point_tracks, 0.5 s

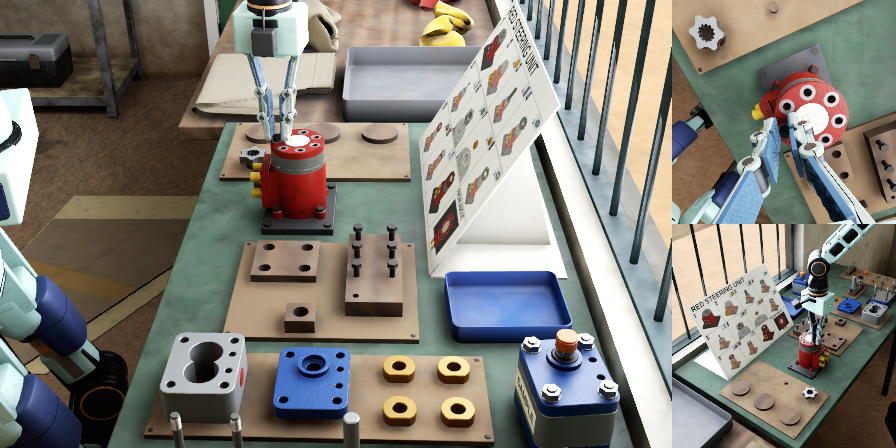R -88 -148 1284, 2 85 53, 98 8 -16, 12. Base. Camera 1527, -2 -85 -53
0: (271.6, 48.6, 1.220)
1: (266.1, 124.1, 1.286)
2: (286.7, 125.3, 1.281)
base: (0.000, 0.000, 0.000)

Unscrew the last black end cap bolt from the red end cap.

0: (274.6, 49.3, 1.217)
1: (270.8, 120.1, 1.298)
2: (287.5, 130.9, 1.265)
